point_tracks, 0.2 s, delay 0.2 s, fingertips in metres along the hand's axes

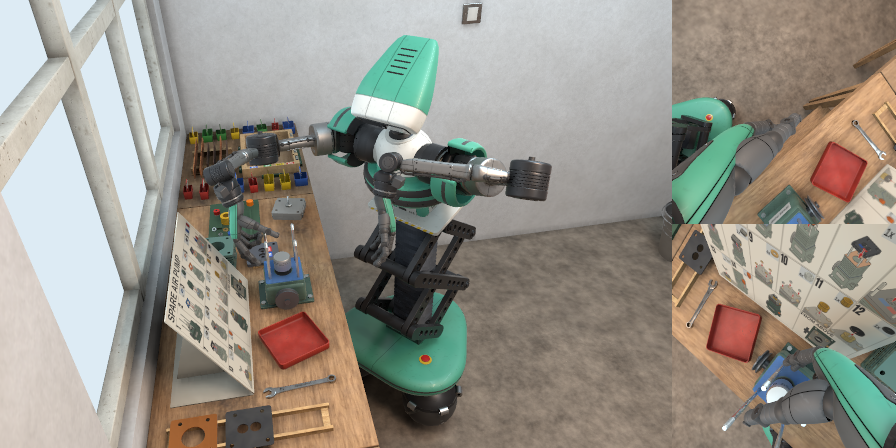R -183 50 1498, 86 45 22, -49 85 17, 81, tips 41 11 126, 24 106 124, 6 108 126, -11 47 97, -31 47 93. L 65 53 1431, -74 67 6, -66 -70 -29, 10, tips 69 -88 87, 29 -110 120, 5 -116 127, -18 -109 121, -41 -93 105. Base. Camera 1057, -4 -83 -56
0: (225.4, 221.2, 1.471)
1: (275.2, 225.6, 1.489)
2: (257.3, 257.7, 1.506)
3 thumb: (0.041, 0.011, 0.126)
4 index: (0.024, 0.106, 0.124)
5 middle: (0.006, 0.108, 0.126)
6 ring: (-0.011, 0.047, 0.097)
7 little: (-0.031, 0.047, 0.093)
10: (395.7, 212.1, 1.424)
11: (356.8, 239.8, 1.427)
12: (364.4, 247.9, 1.435)
13 thumb: (0.069, -0.088, 0.087)
14 index: (0.029, -0.110, 0.120)
15 middle: (0.005, -0.116, 0.127)
16 ring: (-0.018, -0.109, 0.121)
17 little: (-0.041, -0.093, 0.105)
base: (0.000, 0.000, 0.000)

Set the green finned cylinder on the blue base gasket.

0: (225.4, 220.4, 1.472)
1: (276.5, 222.5, 1.489)
2: (255.8, 259.3, 1.509)
3 thumb: (0.015, -0.009, 0.124)
4 index: (0.024, 0.102, 0.125)
5 middle: (0.007, 0.105, 0.125)
6 ring: (-0.010, 0.040, 0.067)
7 little: (-0.022, 0.039, 0.060)
10: (395.8, 211.9, 1.424)
11: (356.8, 239.6, 1.427)
12: (364.4, 247.7, 1.436)
13 thumb: (0.068, -0.087, 0.087)
base: (0.000, 0.000, -0.001)
